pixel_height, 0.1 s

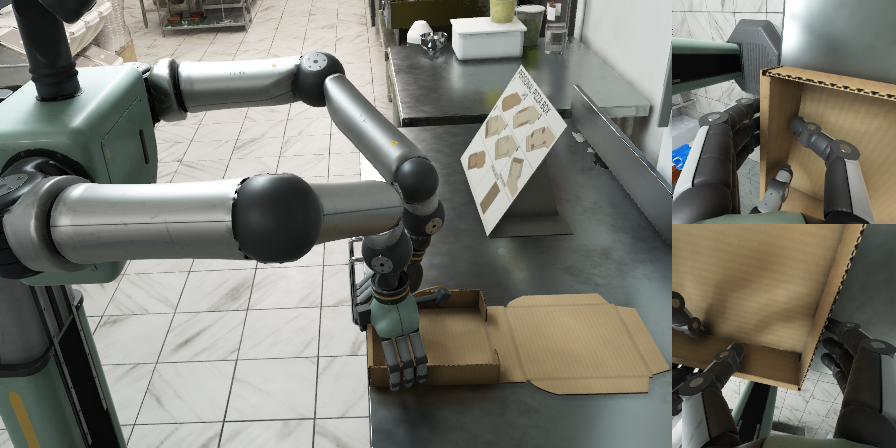R 55 774 873, 5 99 10, 26 8 -96, 91, tips 0 -56 144, 23 52 147, 0 53 147, -23 53 146. L 28 786 993, -36 93 -2, 93 36 0, 23, tips 0 17 144, 23 -23 147, 0 -24 147, -23 -25 146. Base. Camera 812, -3 50 86, 100 6 0

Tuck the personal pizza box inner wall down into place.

R395351051506501500498t500501500i500500500m500500500r500499500 L375320022500500500480t500477488i500514495m500514495r500514496 B500500500
